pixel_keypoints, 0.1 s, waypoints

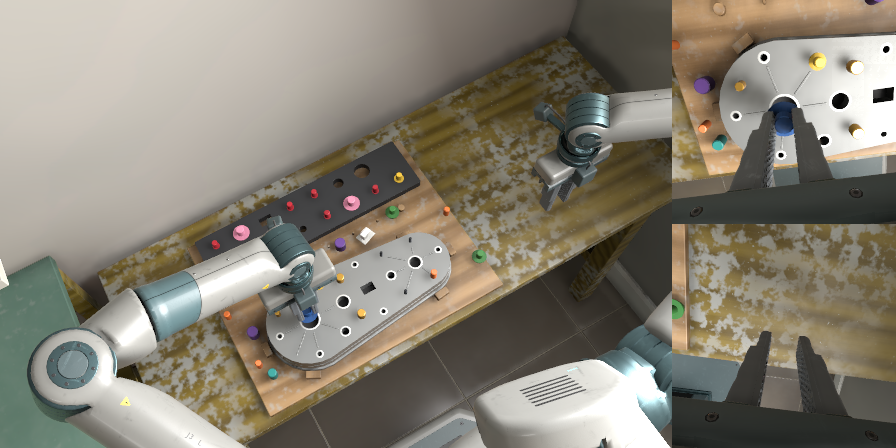R 420 -49 1308, 7 44 89, 87 -46 15, 28. L -55 158 1254, 8 44 89, 87 -46 15, 19. Base. Camera 1292, -8 -44 -89

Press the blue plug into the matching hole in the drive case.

R730412500706469500726452500 L464601523476630520467638522 B501500500
